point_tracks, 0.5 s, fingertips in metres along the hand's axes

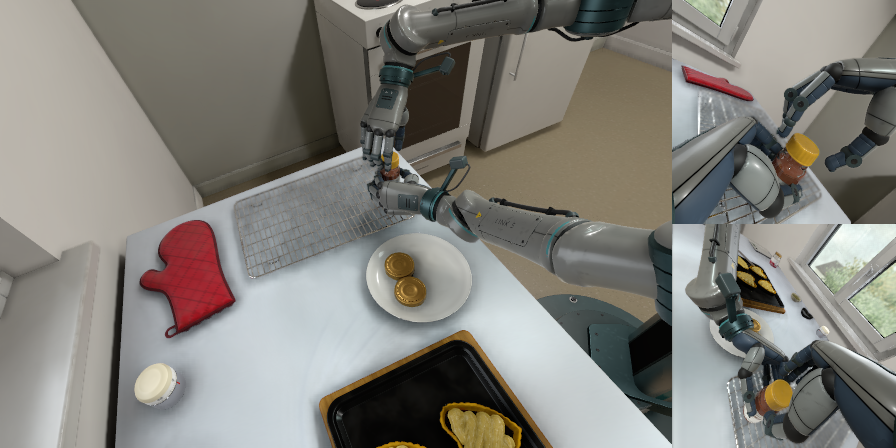R 117 -144 696, 15 65 75, -49 71 -51, 52, tips 15 14 122, 21 81 123, 4 81 123, -13 82 119, -28 83 106. L 114 -112 740, -9 -53 84, 99 -15 1, 33, tips 14 -19 122, 16 -66 122, 3 -67 123, -14 -67 119, -28 -62 108. Camera 1352, -15 -65 -75
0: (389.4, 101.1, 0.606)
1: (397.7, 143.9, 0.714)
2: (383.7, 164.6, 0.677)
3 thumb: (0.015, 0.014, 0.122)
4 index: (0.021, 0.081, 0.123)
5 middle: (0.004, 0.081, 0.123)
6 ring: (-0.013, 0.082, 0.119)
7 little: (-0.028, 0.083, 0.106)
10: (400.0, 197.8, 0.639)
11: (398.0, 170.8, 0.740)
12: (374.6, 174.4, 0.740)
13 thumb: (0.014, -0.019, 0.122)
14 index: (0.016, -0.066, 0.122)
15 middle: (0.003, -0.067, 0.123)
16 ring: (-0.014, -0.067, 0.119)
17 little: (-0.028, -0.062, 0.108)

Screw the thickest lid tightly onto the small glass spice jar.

0: (389.7, 102.1, 0.605)
1: (397.2, 146.3, 0.710)
2: (384.5, 163.2, 0.681)
3 thumb: (0.015, 0.018, 0.122)
4 index: (0.021, 0.072, 0.123)
5 middle: (0.004, 0.072, 0.123)
6 ring: (-0.013, 0.073, 0.119)
7 little: (-0.028, 0.074, 0.108)
10: (400.1, 197.7, 0.638)
11: (394.7, 171.3, 0.740)
12: (378.0, 173.8, 0.739)
13 thumb: (0.019, -0.068, 0.099)
14 index: (0.019, -0.039, 0.113)
15 middle: (0.004, -0.052, 0.117)
16 ring: (-0.012, -0.063, 0.118)
